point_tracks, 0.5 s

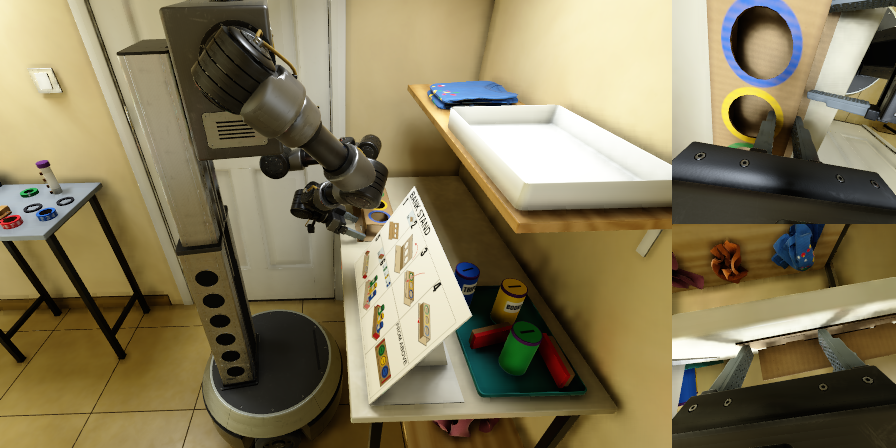R 73 12 1170, 83 35 43, -18 -56 81, 91. L 103 -68 1222, -1 82 57, -100 1 -3, 22. Base. Camera 700, -1 -82 -57
0: (326.5, 213.5, 1.118)
1: (360.5, 236.3, 1.125)
2: (353.0, 217.4, 1.215)
10: (366.4, 172.7, 1.153)
11: (358.4, 203.6, 1.221)
12: (370.4, 203.5, 1.223)
base: (0.000, 0.000, 0.000)

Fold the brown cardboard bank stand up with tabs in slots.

0: (327.4, 215.0, 1.121)
1: (360.9, 238.3, 1.129)
2: (353.2, 219.4, 1.219)
10: (364.3, 175.2, 1.159)
11: (357.2, 205.7, 1.227)
12: (366.3, 205.8, 1.228)
